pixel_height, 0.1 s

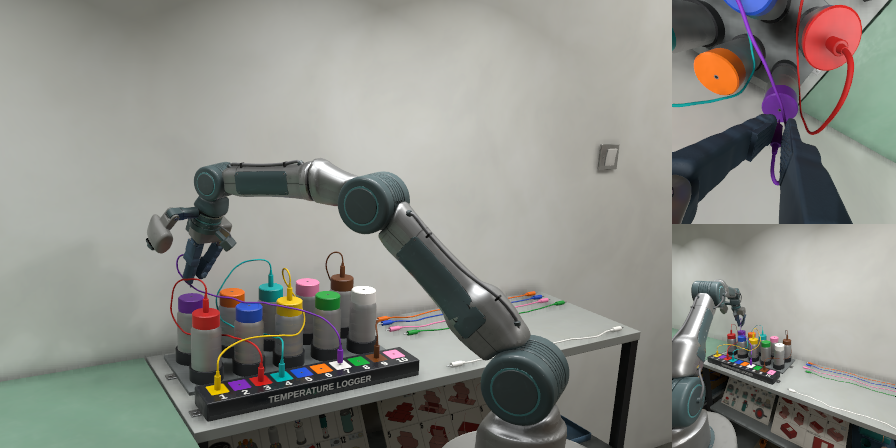R -317 470 1497, -29 93 24, -71 -5 -70, 11. Base. Camera 691, 1 22 98, 100 -3 0

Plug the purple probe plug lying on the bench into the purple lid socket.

R190277216501500500489 B500500500
